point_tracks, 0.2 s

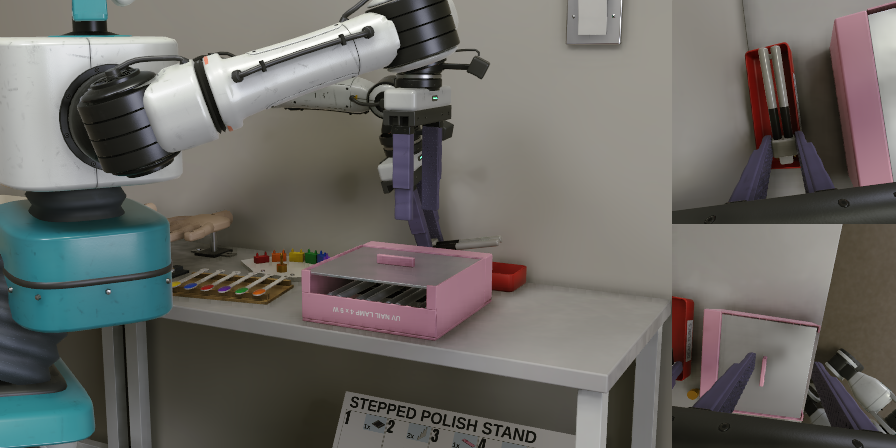R 115 -25 1390, 1 98 19, -48 17 -86, 80. L 159 34 1658, 28 92 27, -46 37 -80, 32. Base. Camera 416, -1 -98 -19
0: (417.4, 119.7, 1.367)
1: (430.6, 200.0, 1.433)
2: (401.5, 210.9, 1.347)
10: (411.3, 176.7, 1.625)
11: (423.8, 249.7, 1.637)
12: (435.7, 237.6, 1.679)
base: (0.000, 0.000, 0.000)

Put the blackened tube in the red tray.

0: (417.4, 119.9, 1.367)
1: (430.6, 200.2, 1.433)
2: (401.5, 211.1, 1.347)
10: (421.7, 178.6, 1.619)
11: (430.2, 247.0, 1.657)
12: (434.8, 241.8, 1.673)
